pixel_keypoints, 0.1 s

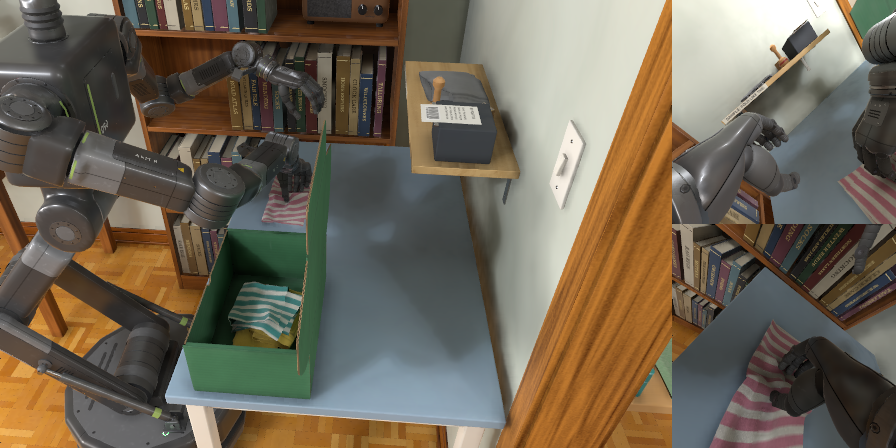R -127 -86 1458, -2 80 61, 19 -59 78, 35, tips 15 22 124, 21 72 126, 4 72 125, -13 73 122, -28 74 109. L -80 -307 1465, 42 81 40, -81 13 57, 50, tips 15 -14 124, 21 -79 126, 4 -79 125, -13 -80 122, -28 -82 109. Base. Camera 1623, 1 -78 -62

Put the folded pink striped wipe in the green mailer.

R451394500449462497456441503t500492500i500508500m500508500r500507500l501506500 L450270500461335498479327502t500500500i500500500m500500500r500500500l500500500 B500500500
